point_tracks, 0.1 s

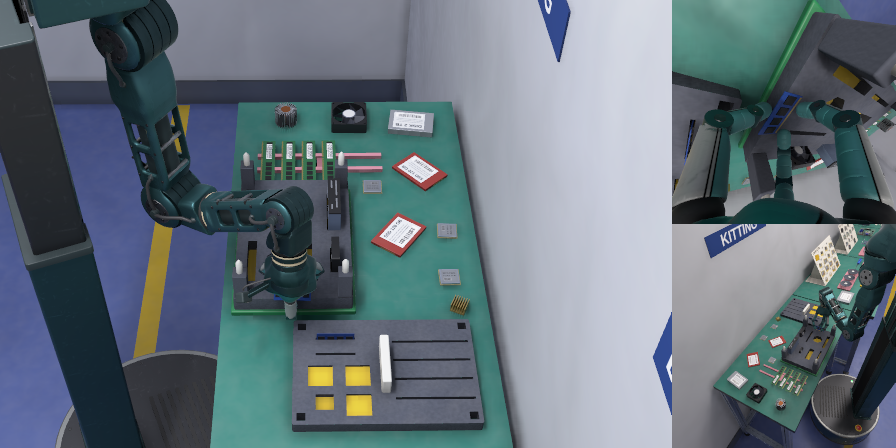R -80 121 1700, -1 33 94, 0 -94 33, 35, tips 0 -26 153, 22 13 153, -22 13 153. Base. Camera 1351, 1 -70 -71
0: (289.0, 270.8, 1.587)
1: (291.0, 303.8, 1.691)
2: (291.5, 274.9, 1.709)
3: (0.000, -0.026, 0.153)
4: (0.022, 0.013, 0.153)
5: (-0.022, 0.013, 0.153)
base: (0.000, 0.000, 0.000)

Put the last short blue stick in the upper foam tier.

0: (289.3, 257.7, 1.593)
1: (291.0, 299.5, 1.687)
2: (291.6, 271.8, 1.712)
4: (0.022, 0.012, 0.153)
5: (-0.023, 0.013, 0.153)
